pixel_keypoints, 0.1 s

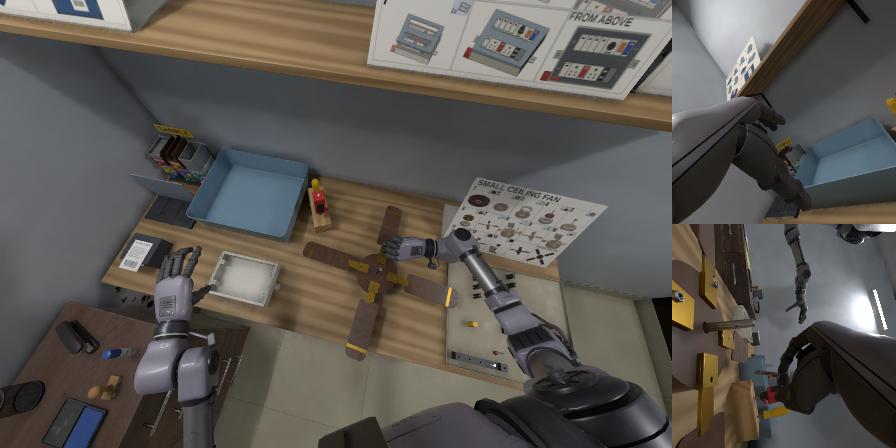R 167 75 798, -70 -27 66, -71 28 -65, 0, tips 15 38 108, 21 50 110, 5 44 67, -12 41 60, -27 39 54. L -355 121 588, -10 -35 93, 10 93 36, 96, tips 15 12 123, 26 -105 124, 5 -106 125, -16 -106 122, -40 -102 103. Base. Head -18 66. Camera 915, 0 -41 -91

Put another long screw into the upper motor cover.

R573553540545531539540536532t501504498i500497498m500500500r500500500l500500500 L339613500t500500500i500500500m500500500 B500500500 E501500
